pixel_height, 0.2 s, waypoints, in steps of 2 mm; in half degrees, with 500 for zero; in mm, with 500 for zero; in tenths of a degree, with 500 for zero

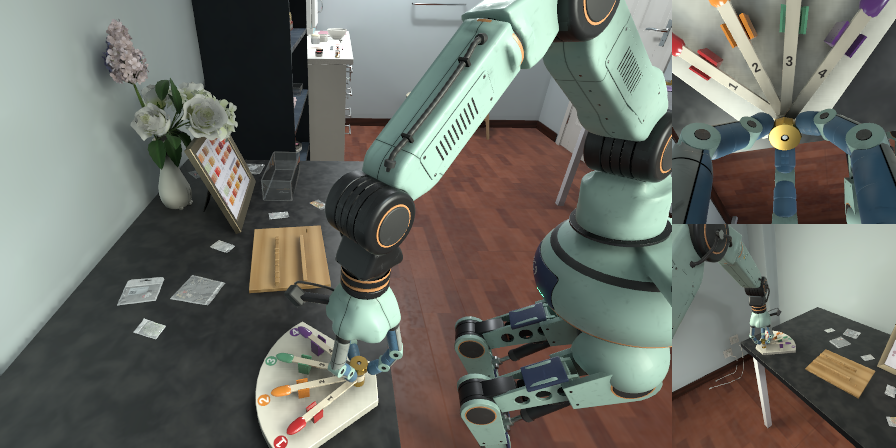R 38 462 363, 0 100 0, 65 0 76, 21, tips 0 -18 146, 17 10 146, -15 10 146. Base. Camera 1256, 1 53 85, 100 -1 0

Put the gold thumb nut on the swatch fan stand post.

R358364397500468500502t500498500i502501500m498502500 B499500500
